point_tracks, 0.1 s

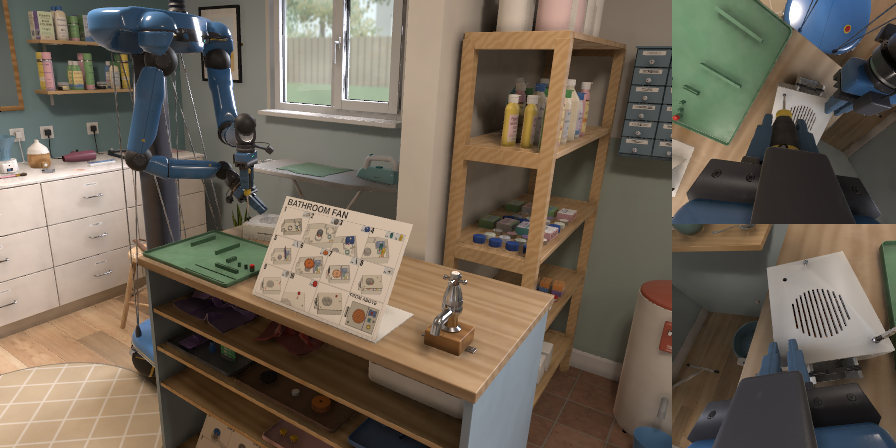R -294 -57 2042, 71 71 -2, -31 28 -91, 14. L -328 -146 1889, -1 95 30, 25 -29 92, 33. Base. Camera 639, 2 -95 -30
0: (240.4, 187.5, 2.044)
1: (263.3, 207.6, 2.057)
2: (259.6, 209.8, 2.026)
10: (245.1, 151.4, 1.853)
11: (249.2, 182.2, 1.913)
12: (243.4, 185.3, 1.865)
base: (0.000, 0.000, 0.000)

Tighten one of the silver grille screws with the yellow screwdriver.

0: (240.4, 188.4, 2.044)
1: (263.2, 208.7, 2.057)
2: (259.4, 210.9, 2.026)
10: (245.8, 151.0, 1.852)
11: (247.7, 182.7, 1.897)
12: (245.7, 183.9, 1.879)
